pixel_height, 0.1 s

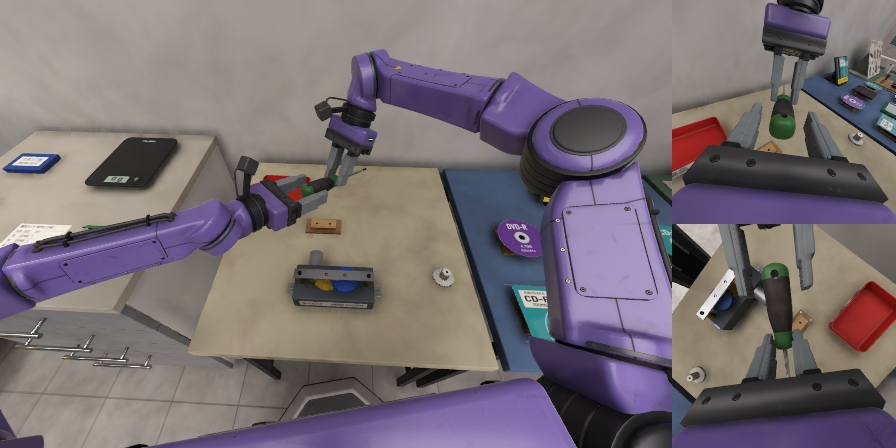R 0 388 440, -32 89 -33, -72 0 70, 26. L -54 377 388, 71 23 67, 69 -1 -73, 60. Base. Head -8 52. Camera 575, 0 79 61, 100 0 0

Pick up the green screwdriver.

R335176188500500500474 L320184192500501500500 B500500500
